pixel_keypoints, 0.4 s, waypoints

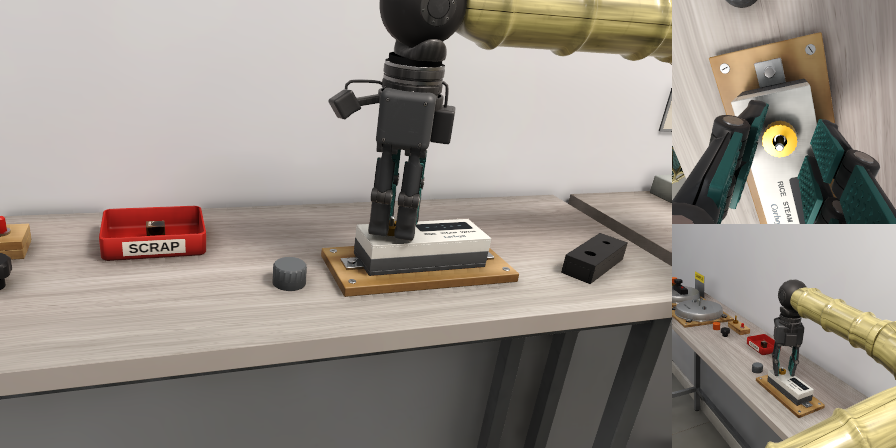R 69 -11 682, -8 91 40, 22 -38 90, 36. Camera 1183, 7 -91 -40

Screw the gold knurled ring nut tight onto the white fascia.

R571333498556498498561472499
